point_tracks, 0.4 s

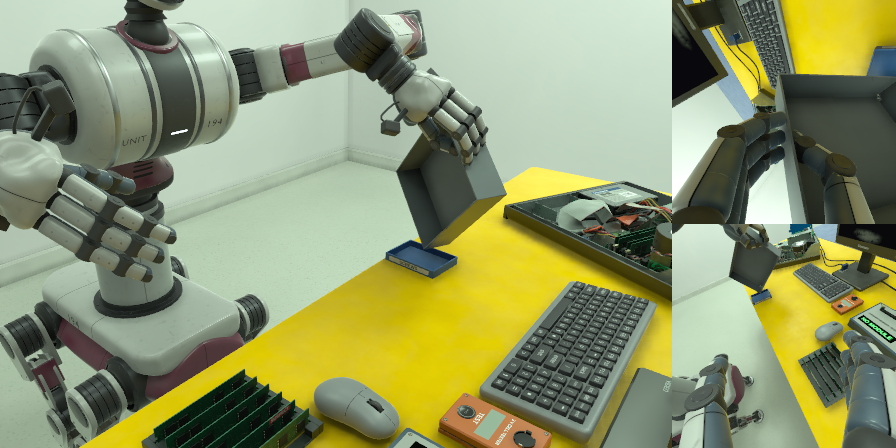R -213 -9 569, 69 33 65, 47 49 -74, 126, tips 0 -75 145, 23 74 147, 0 74 147, -23 74 147. L 210 -119 853, 72 69 13, -37 21 91, 0, tips 0 10 144, 23 -6 145, 0 -5 145, -23 -4 145. Camera 480, 0 -92 -40
0: (9.7, 169.9, 0.491)
1: (120.6, 184.2, 0.623)
2: (146.9, 250.6, 0.515)
3: (0.000, -0.075, 0.145)
4: (0.023, 0.074, 0.147)
5: (0.000, 0.074, 0.147)
6: (-0.023, 0.074, 0.147)
10: (414.9, 93.2, 0.837)
11: (464.2, 149.8, 0.862)
12: (471.6, 145.4, 0.844)
13: (0.000, 0.010, 0.144)
14: (0.023, -0.006, 0.145)
15: (0.000, -0.005, 0.145)
16: (-0.023, -0.004, 0.145)

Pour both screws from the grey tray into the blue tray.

0: (9.2, 169.7, 0.491)
1: (120.2, 184.0, 0.623)
2: (146.4, 250.3, 0.515)
10: (373.1, 117.4, 0.830)
11: (435.0, 161.5, 0.851)
12: (440.1, 157.9, 0.831)
13: (0.000, -0.015, 0.129)
14: (0.023, 0.008, 0.138)
15: (0.000, 0.007, 0.139)
16: (-0.023, 0.010, 0.138)
